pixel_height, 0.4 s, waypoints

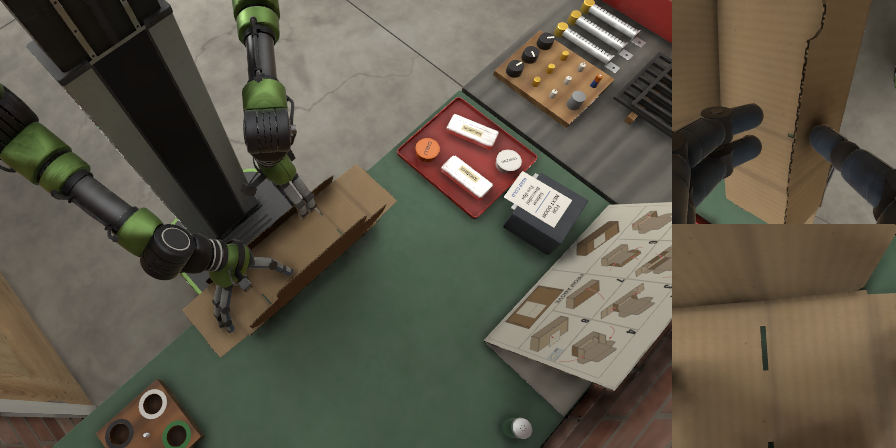R -199 977 241, 31 88 -36, -73 -2 -68, 126, tips 0 -84 140, 12 80 143, -12 86 139. L -112 921 425, 32 88 -35, -60 48 64, 30, tips 0 25 146, 12 -22 147, -12 -22 146. Base. Camera 989, -4 92 38, 100 4 0

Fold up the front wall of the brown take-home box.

R256297006501500501500t500501501i500503499m500496502 L312221047509500508494t500495499i500500500m500500500 B500500500
